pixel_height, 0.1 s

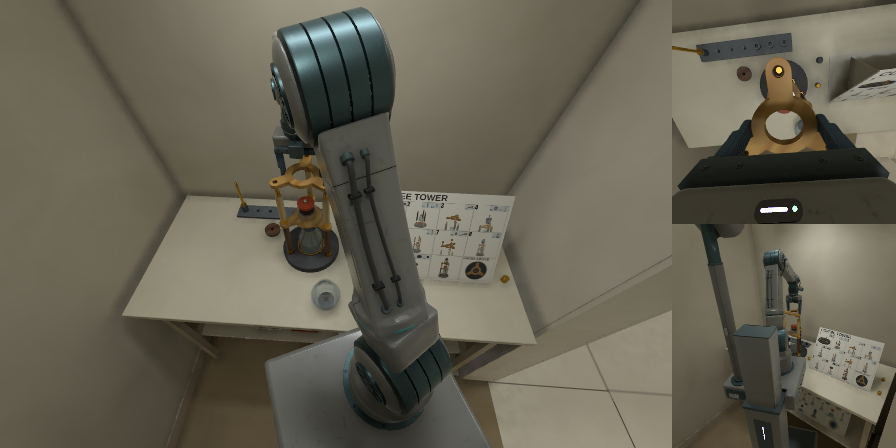R -89 498 568, 0 100 0, 100 0 -9, 91. Base. Head -19 52. Camera 861, 0 79 62, 100 0 0

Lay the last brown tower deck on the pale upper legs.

R302172359500500500490 B500500500
